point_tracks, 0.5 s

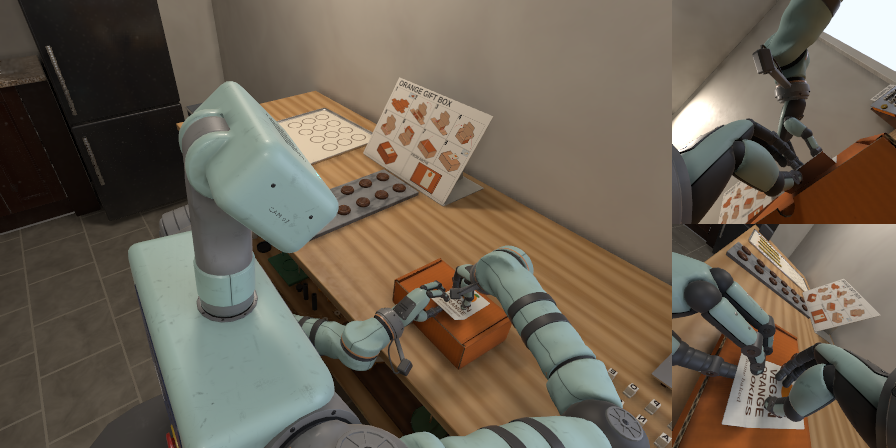R 269 160 896, 0 79 62, -6 -62 79, 23, tips 13 21 104, 18 56 105, 3 57 104. L 218 162 865, 77 9 63, -32 91 26, 15, tips 13 -23 104, 18 -50 105, 3 -51 105. Base. Camera 757, 0 -79 -61
0: (471.4, 256.2, 0.822)
1: (463.3, 305.3, 0.879)
2: (457.4, 290.1, 0.913)
3: (0.013, 0.021, 0.104)
4: (0.018, 0.056, 0.105)
5: (0.003, 0.057, 0.104)
10: (401.2, 302.7, 0.790)
11: (437.1, 308.3, 0.869)
12: (443.5, 293.8, 0.861)
13: (0.013, -0.023, 0.104)
14: (0.018, -0.050, 0.105)
15: (0.003, -0.051, 0.105)
base: (0.000, 0.000, 0.000)

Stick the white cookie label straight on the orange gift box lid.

0: (471.9, 256.3, 0.823)
1: (464.1, 306.2, 0.878)
2: (457.6, 289.4, 0.915)
3: (0.013, 0.019, 0.105)
4: (0.018, 0.059, 0.106)
5: (0.003, 0.059, 0.105)
10: (401.6, 302.5, 0.791)
11: (436.7, 309.7, 0.871)
12: (444.5, 292.1, 0.861)
13: (0.014, -0.019, 0.104)
14: (0.018, -0.054, 0.106)
15: (0.003, -0.054, 0.105)
